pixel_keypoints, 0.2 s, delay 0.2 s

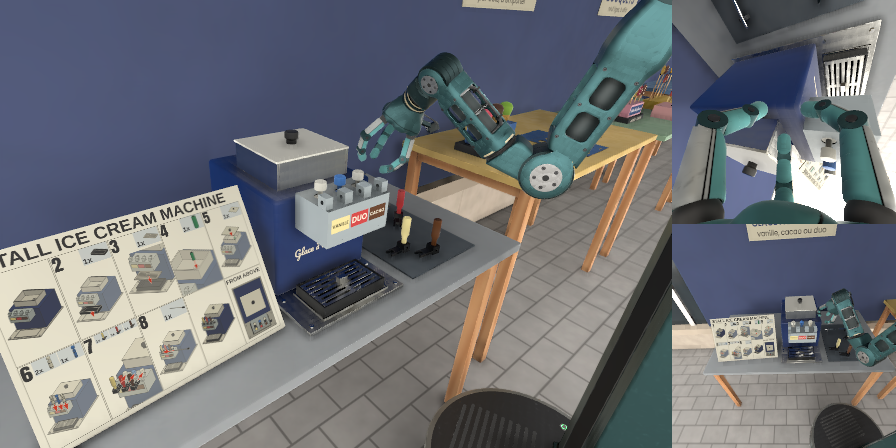R 89 -151 948, -50 71 50, -12 52 -85, 46, tips 0 -31 153, 27 16 153, -27 15 152. Base. Camera 1312, 5 -88 -47

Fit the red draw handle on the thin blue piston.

R573352549548403553540415559i500500500m500500500 B500500500
